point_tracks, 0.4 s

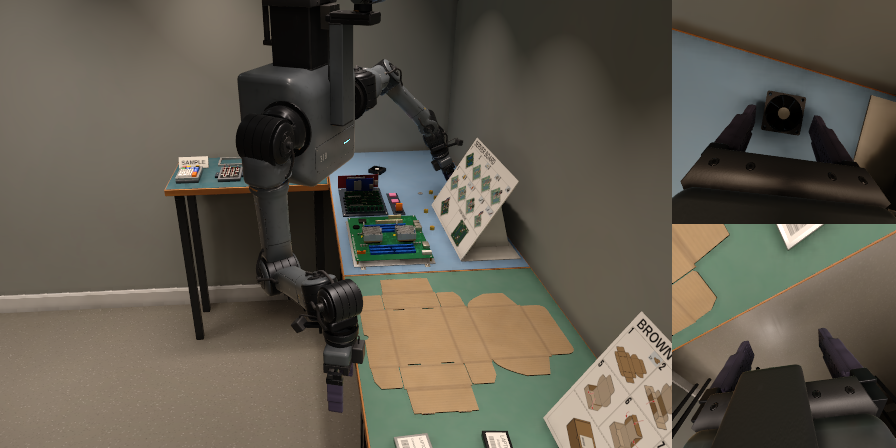R 10 329 1136, 1 90 44, -21 43 -88, 94. L 464 -172 2251, 44 77 46, 16 44 -88, 76. Base. Camera 897, -1 -90 -45
0: (339.6, 338.2, 1.083)
1: (345.7, 367.6, 1.186)
2: (334.3, 406.6, 1.086)
10: (440.7, 155.2, 2.196)
11: (455.3, 184.6, 2.209)
12: (447.2, 175.7, 2.293)
base: (0.000, 0.000, 0.000)

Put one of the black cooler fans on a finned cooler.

0: (339.7, 338.2, 1.083)
1: (345.7, 367.5, 1.186)
2: (334.3, 406.5, 1.086)
10: (442.2, 157.5, 2.201)
11: (456.8, 186.8, 2.214)
12: (448.7, 177.8, 2.299)
